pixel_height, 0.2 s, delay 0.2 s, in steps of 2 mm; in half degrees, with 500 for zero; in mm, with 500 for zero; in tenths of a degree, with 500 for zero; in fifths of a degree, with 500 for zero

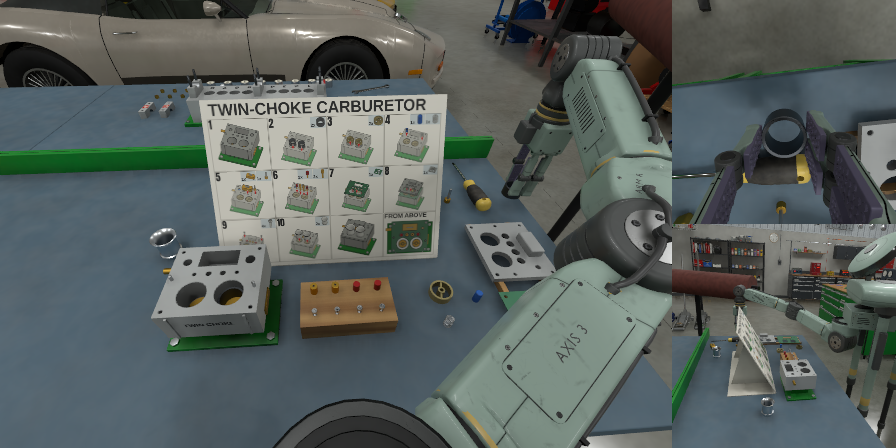R 405 390 527, 0 100 0, -6 0 -100, 38. Base. Head 13 45. Camera 1319, 0 70 71, 100 0 0

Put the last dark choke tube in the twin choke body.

R515191477500500500495 B500500500
